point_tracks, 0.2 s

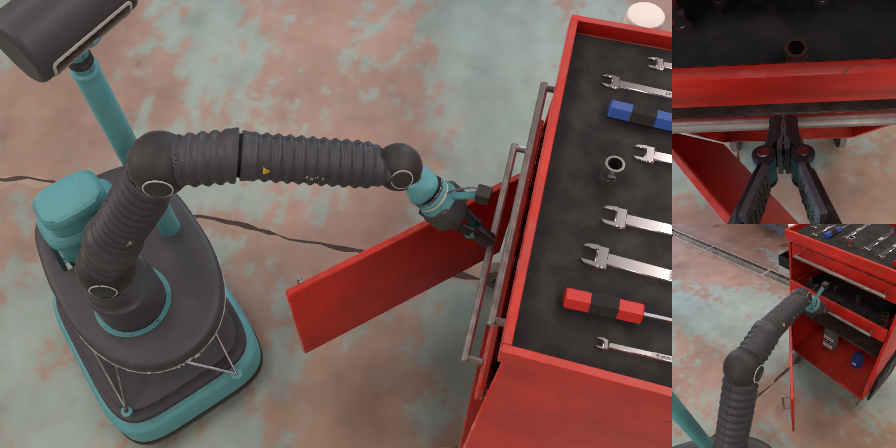R 268 25 1325, 71 51 49, -30 84 -44, 0. Camera 1900, -6 -48 -88
0: (441.1, 201.9, 1.266)
1: (485.0, 232.0, 1.329)
2: (482.6, 241.4, 1.320)

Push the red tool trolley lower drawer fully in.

0: (434.0, 201.3, 1.271)
1: (477.1, 231.6, 1.335)
2: (474.6, 241.1, 1.326)
